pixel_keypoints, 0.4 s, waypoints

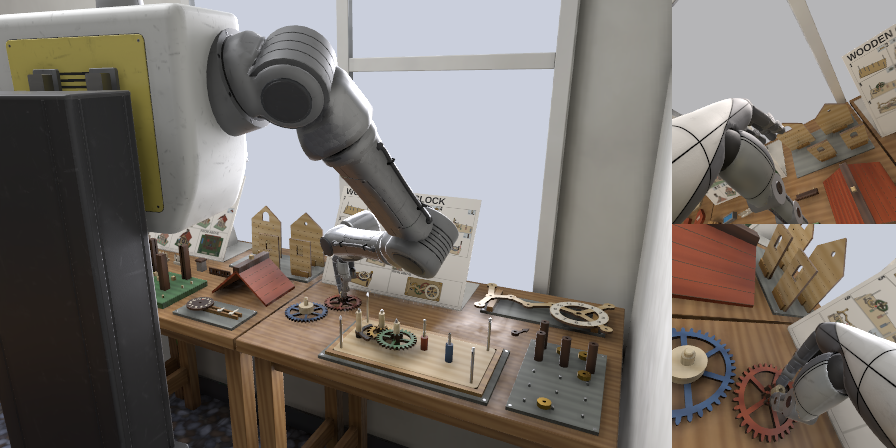R 19 181 1400, 2 96 29, -27 -27 92, 0, tips 17 38 134, 18 62 135, 7 47 76, -11 44 68. L -281 -168 1397, 2 96 29, -33 28 -90, 104, tips 9 10 133, 25 -112 135, 7 -113 135, -11 -113 131. Base. Camera 607, -2 -96 -29

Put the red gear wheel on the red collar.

R505523495506588498505585493t501515495i502486494m500500496r500501495 L392338500 B500500500
